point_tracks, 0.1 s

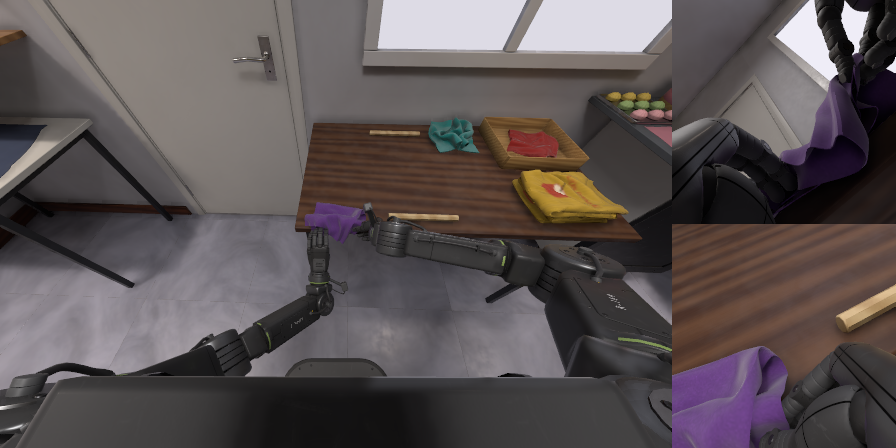R 64 12 664, -67 13 73, 67 -32 67, 0, tips 12 31 105, 17 42 105, 3 41 107, -10 38 103, -23 40 91. L -37 35 705, 0 -74 67, 0 67 74, 26, tips 12 -20 105, 17 -59 106, 4 -59 106, -10 -59 102, -23 -61 92. Base. Head 0 54. Camera 1339, 0 -59 -81
0: (391.2, 221.6, 0.577)
1: (354.6, 228.3, 0.657)
2: (358.7, 226.1, 0.671)
3: (0.012, 0.031, 0.105)
4: (0.017, 0.042, 0.105)
5: (0.003, 0.041, 0.107)
6: (-0.010, 0.038, 0.103)
7: (-0.023, 0.040, 0.091)
10: (321.7, 267.4, 0.624)
11: (323.6, 238.6, 0.722)
12: (323.0, 229.2, 0.687)
13: (0.012, -0.020, 0.105)
14: (0.017, -0.059, 0.106)
15: (0.004, -0.059, 0.106)
16: (-0.010, -0.059, 0.102)
17: (-0.023, -0.061, 0.092)
base: (0.000, 0.000, 0.000)
head: (0.002, 0.941)

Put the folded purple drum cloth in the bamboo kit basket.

3: (0.015, 0.051, 0.098)
4: (0.016, 0.031, 0.101)
5: (0.004, 0.034, 0.103)
6: (-0.010, 0.039, 0.103)
10: (321.5, 267.2, 0.622)
11: (323.2, 237.1, 0.715)
12: (322.9, 230.0, 0.689)
13: (0.012, -0.025, 0.105)
14: (0.017, -0.052, 0.106)
15: (0.004, -0.052, 0.106)
16: (-0.010, -0.055, 0.102)
17: (-0.023, -0.056, 0.092)
head: (0.004, 0.940)
